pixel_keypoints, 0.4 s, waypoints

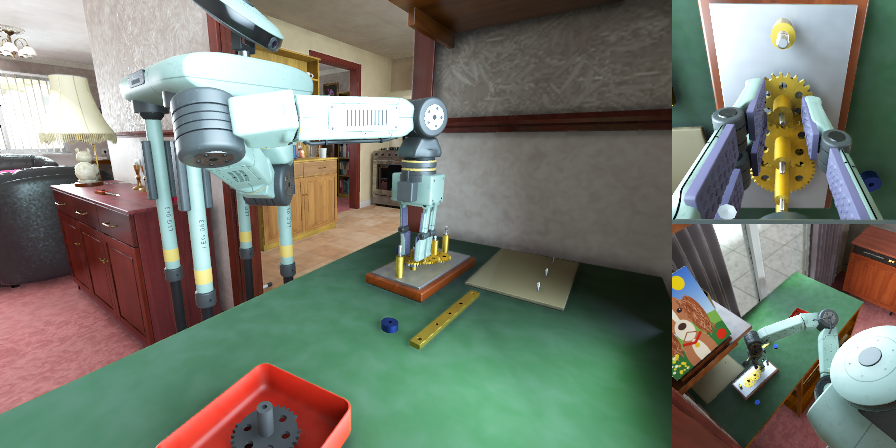R 155 47 653, 1 97 25, -73 -17 67, 26. Base. Camera 1083, -1 -97 -25

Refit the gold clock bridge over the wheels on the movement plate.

R585415458594513455569506464 B500500500
